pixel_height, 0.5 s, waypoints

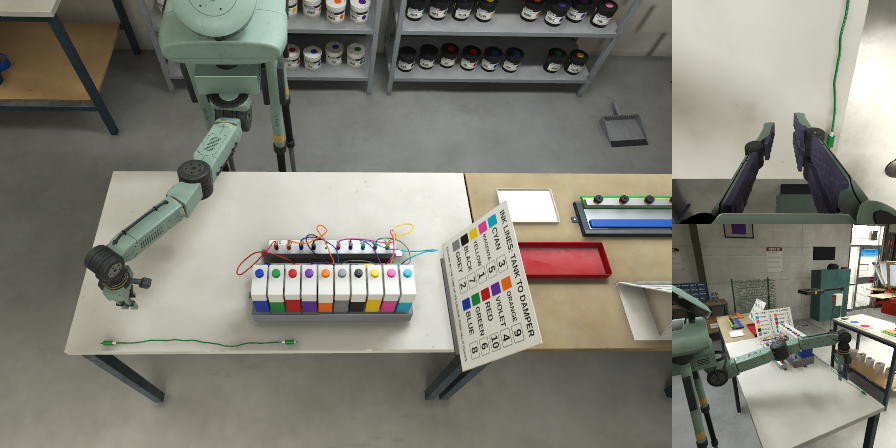R -559 1334 522, -8 100 0, 1 0 -100, 24. Base. Camera 1434, 2 86 51, 100 -3 0

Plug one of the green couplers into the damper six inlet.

R129299101499500500500 B586440499
